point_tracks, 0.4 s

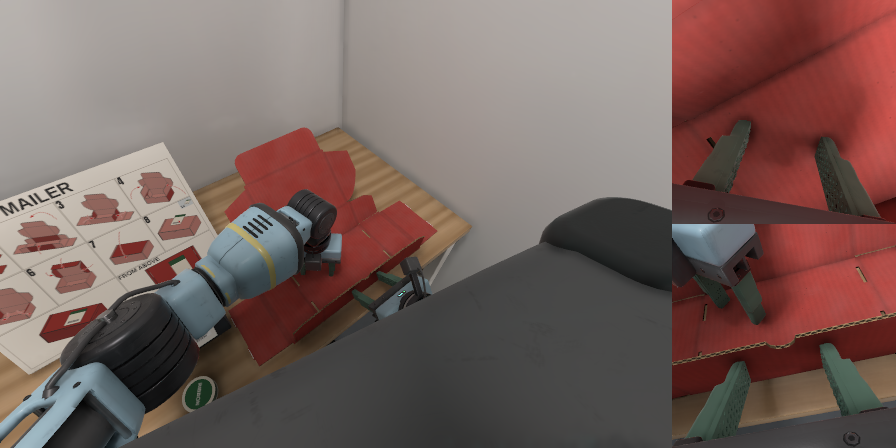R 73 132 606, -50 -12 86, 79 -48 39, 60. L -44 109 677, 0 61 79, 100 4 -3, 56. Base. Head -25 52. Camera 614, 0 -62 -79
0: (410.1, 306.2, 0.503)
1: (355.1, 296.0, 0.590)
2: (382.9, 274.8, 0.621)
10: (313.4, 240.5, 0.582)
11: (332.2, 269.6, 0.675)
12: (300.5, 268.2, 0.678)
base: (0.000, 0.000, 0.000)
head: (-0.438, 0.906)

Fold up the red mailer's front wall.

0: (390.2, 292.8, 0.544)
1: (340.9, 283.8, 0.630)
2: (367.7, 264.5, 0.661)
10: (313.7, 243.1, 0.588)
11: (332.1, 271.7, 0.682)
12: (300.6, 270.3, 0.684)
head: (-0.436, 0.906)
